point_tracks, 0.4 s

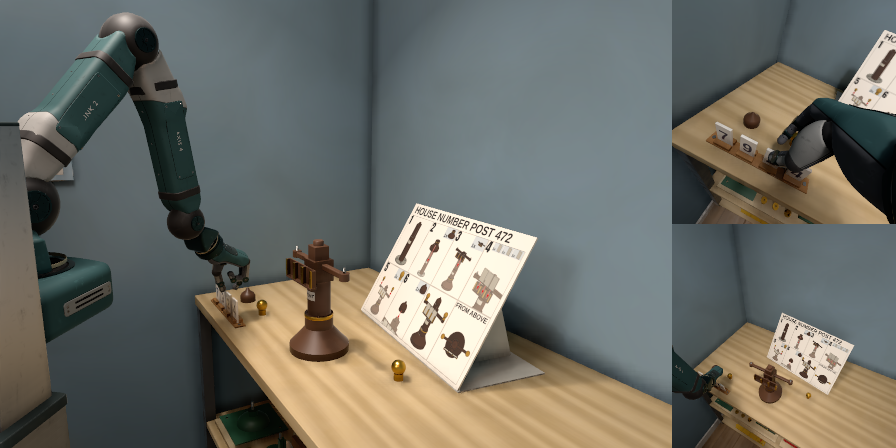R -257 150 1216, -18 84 51, 88 -10 47, 7, tips 15 31 125, 15 62 125, 6 44 74. Base. Camera 1278, 0 -98 -19
0: (232.5, 244.3, 1.155)
1: (223.1, 285.8, 1.210)
2: (233.9, 284.1, 1.223)
3: (0.015, 0.031, 0.125)
4: (0.015, 0.062, 0.125)
5: (0.006, 0.044, 0.074)
base: (0.000, 0.000, 0.000)

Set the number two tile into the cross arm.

0: (233.0, 252.8, 1.160)
1: (223.9, 293.9, 1.214)
2: (234.6, 292.1, 1.227)
4: (0.015, 0.063, 0.125)
5: (0.006, 0.044, 0.075)
